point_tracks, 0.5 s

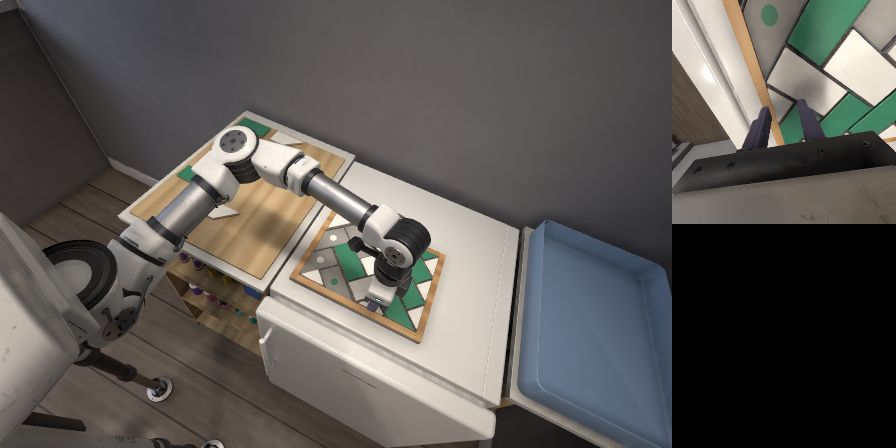R 89 164 695, -12 60 79, 42 -69 58, 37. Base. Camera 1537, 13 -59 -80
0: (388.6, 271.4, 0.600)
1: (370.3, 308.0, 0.679)
2: (379.4, 286.5, 0.712)
base: (0.000, 0.000, 0.000)

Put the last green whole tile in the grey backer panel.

0: (368.3, 230.7, 0.615)
1: (350.9, 274.7, 0.687)
2: (363.9, 248.6, 0.732)
